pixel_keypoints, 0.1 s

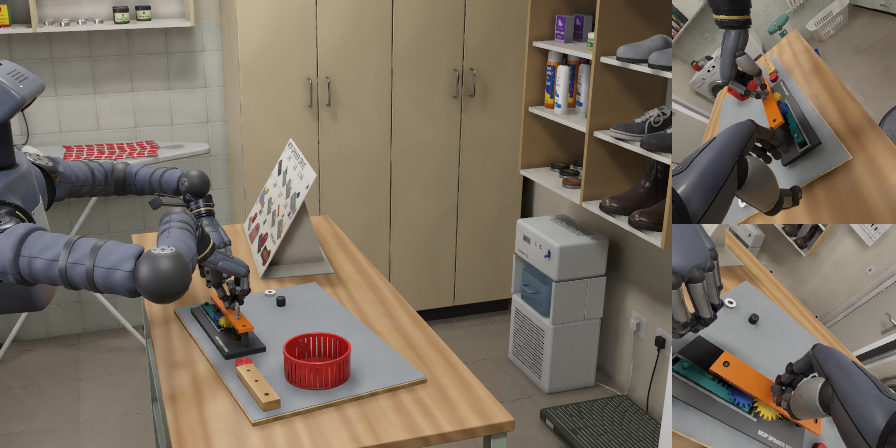R -224 167 1810, 1 95 32, 91 -14 39, 0, tips 15 41 124, 24 50 125, 6 50 125, -10 40 64, -22 40 58. L -299 123 1974, 1 95 33, -44 -29 85, 45, tips 15 -17 124, 21 -77 126, 4 -77 125, -12 -78 122, -27 -80 109. Base. Camera 828, -1 -95 -32

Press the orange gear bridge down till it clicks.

R392538500t501503499i499497499m500498499r500500497l500500499 L368505500367570501376586498t500501500i500500500m500499500 B500500500
